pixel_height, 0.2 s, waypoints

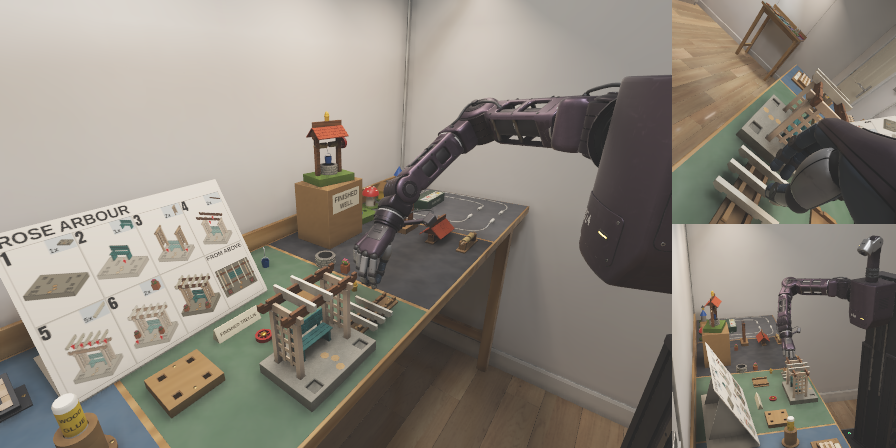R 71 382 620, -8 99 -8, -65 -11 -75, 11, tips 13 27 105, 20 51 106, 5 51 105, -8 34 55, -18 33 50. Base. Camera 471, -1 38 93, 100 3 0

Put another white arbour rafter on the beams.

R376292056500500501499t500500500i500500500m500500500r500500500l500500500 B500500500
